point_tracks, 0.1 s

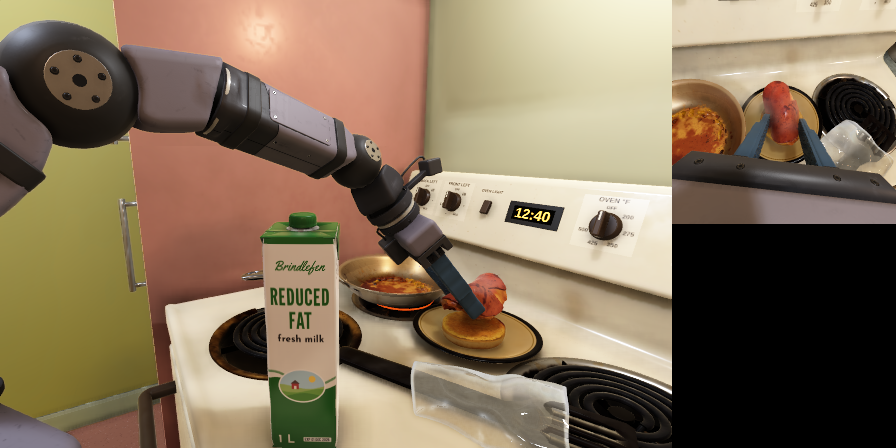R 195 116 558, 62 73 28, 18 21 -96, 52. Camera 299, -1 -98 -20
0: (418.1, 242.8, 0.525)
1: (450.3, 289.2, 0.593)
2: (474.6, 308.6, 0.524)

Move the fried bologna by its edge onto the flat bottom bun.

0: (418.6, 250.8, 0.527)
1: (451.5, 297.4, 0.593)
2: (474.5, 317.7, 0.523)
